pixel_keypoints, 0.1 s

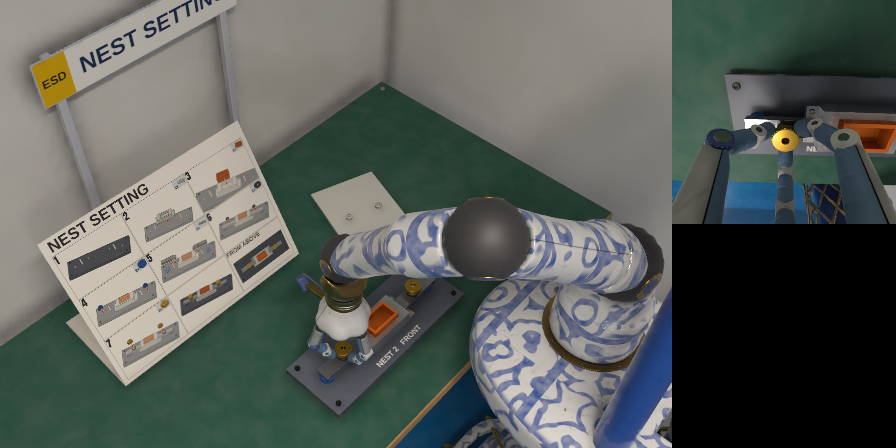R 12 218 1346, 0 66 75, 95 -23 21, 26, tips 0 -20 146, 20 11 147, -17 12 146. Base. Camera 1214, 0 -66 -75

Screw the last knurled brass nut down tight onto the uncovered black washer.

R507628500492691501520682500t500498500i500502500m497501500 B500500500
